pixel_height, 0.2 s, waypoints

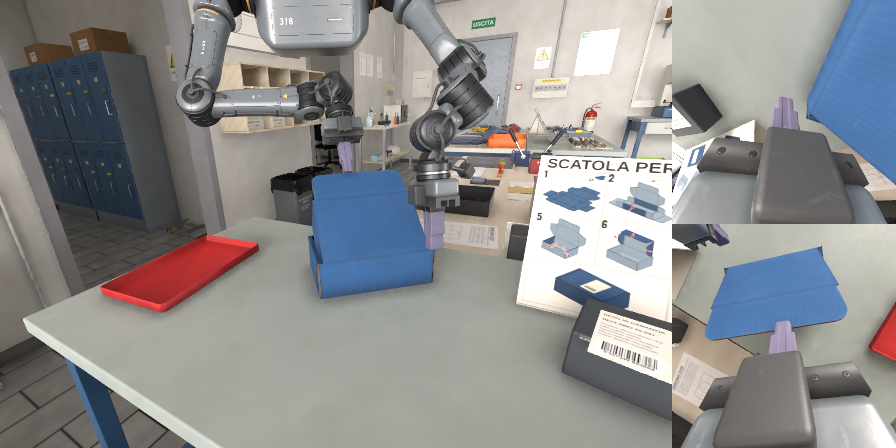R 22 144 772, 10 87 -49, -98 0 -20, 0. L 182 258 574, 4 98 -18, -27 19 94, 0. Base. Camera 377, -1 35 94, 100 4 0

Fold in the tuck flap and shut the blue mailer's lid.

R346168232 L408245112495506498500 B500500500
